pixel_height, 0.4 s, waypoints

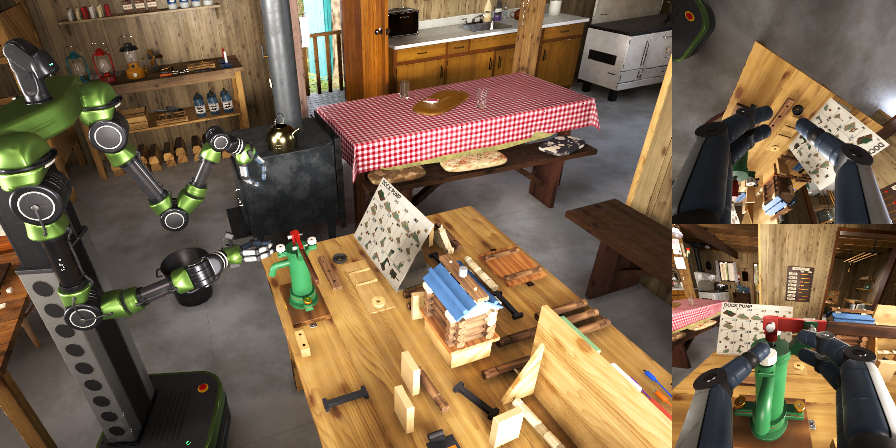R -286 879 1274, 94 -1 34, 33 -16 -93, 30, tips 0 -24 146, 12 23 146, -12 23 147. L -356 818 1643, 29 96 0, 68 -21 71, 26, tips 0 22 145, 12 -21 146, -12 -21 146. Base. Camera 1190, -4 54 84, 100 7 0

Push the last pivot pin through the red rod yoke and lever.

R258253311419465459499t500500500i500500500m500500500 L258179372500500500501t500499500i500500500m500500500 B500500500
